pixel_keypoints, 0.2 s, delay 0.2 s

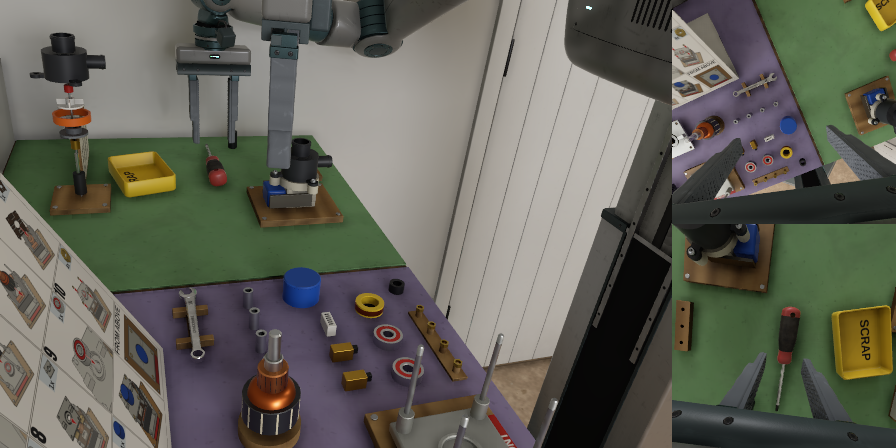R -232 -168 1120, -8 90 43, -95 5 -30, 54. L -64 -106 689, -10 87 48, -4 -49 87, 128. Base. Camera 484, 10 -87 -48

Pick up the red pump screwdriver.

R375302515395394515357395515 L451207500 B500500500
